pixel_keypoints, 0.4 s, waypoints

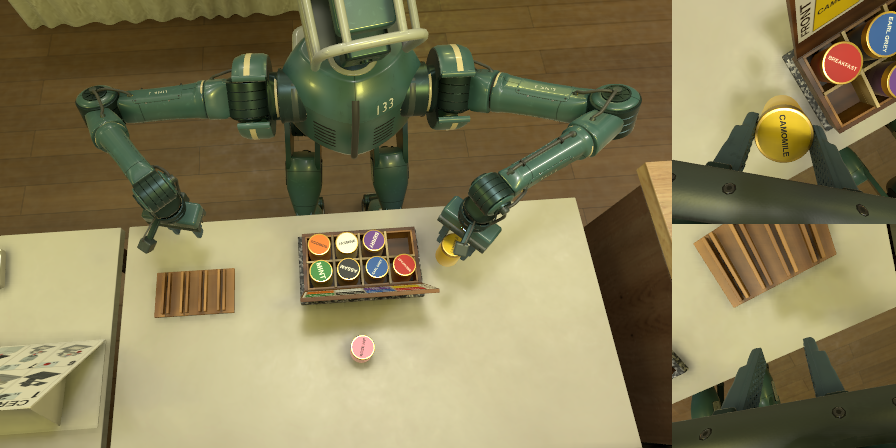R -328 14 1081, 1 35 94, -99 -15 6, 40. L 252 46 1045, -10 48 87, -76 -61 24, 51. Base. Camera 1929, 0 -36 -93

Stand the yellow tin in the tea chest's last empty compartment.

R335477500 L590458492564488491586515494 B500500500
